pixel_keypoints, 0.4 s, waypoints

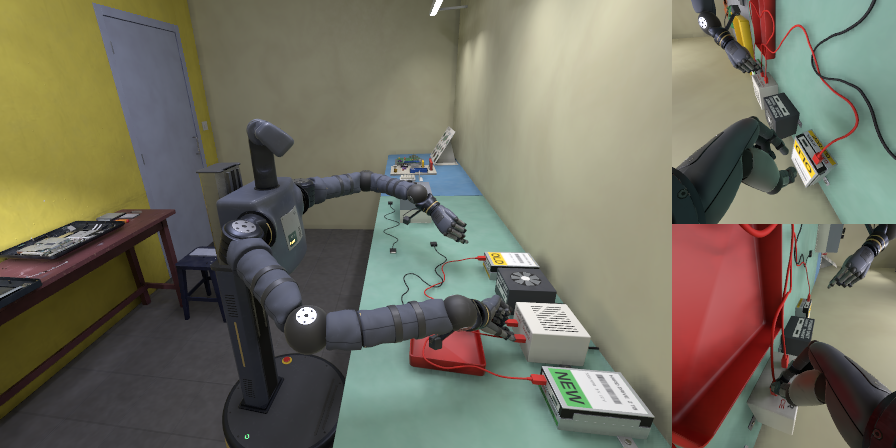R 422 265 809, 83 56 8, 16 -37 92, 0, tips 20 41 125, 17 52 126, 6 45 63, -10 43 56, -22 42 51. L 445 49 1168, 85 48 19, 8 -49 87, 10, tips 15 -29 124, 15 -65 126, 6 -43 74, -10 -40 66, -21 -39 60. Base. Camera 627, -6 -93 -37

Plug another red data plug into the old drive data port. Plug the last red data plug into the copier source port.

R635623498675668493672656501t496509497i501491497m500500501r500499500l500500500 L599495500625517500627524500t500500500i500500500m500500500r500500500l500500500 B500500500
